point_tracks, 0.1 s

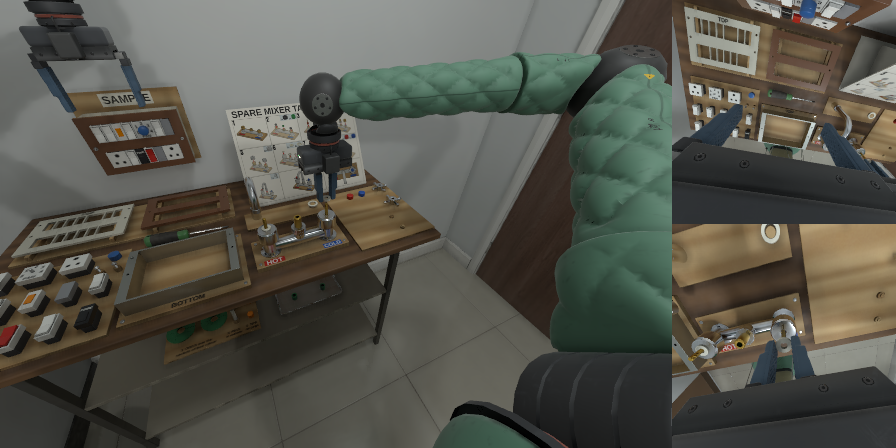R -24 -70 589, 0 78 62, 91 -25 31, 21. L -471 -248 499, 0 78 62, 92 -24 31, 110. Base. Head -23 38. Camera 1294, 0 -78 -62
0: (323.5, 145.0, 0.514)
1: (317.2, 195.6, 0.583)
2: (332.8, 192.0, 0.595)
10: (64.5, 26.0, 0.425)
11: (141.6, 98.8, 0.519)
12: (64.4, 104.3, 0.479)
base: (0.000, 0.000, 0.000)
head: (-0.402, 0.663)

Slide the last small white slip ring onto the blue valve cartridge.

0: (323.4, 146.1, 0.515)
1: (317.8, 196.4, 0.584)
2: (332.0, 193.0, 0.596)
10: (64.4, 26.0, 0.425)
11: (141.6, 98.8, 0.519)
12: (64.5, 104.3, 0.479)
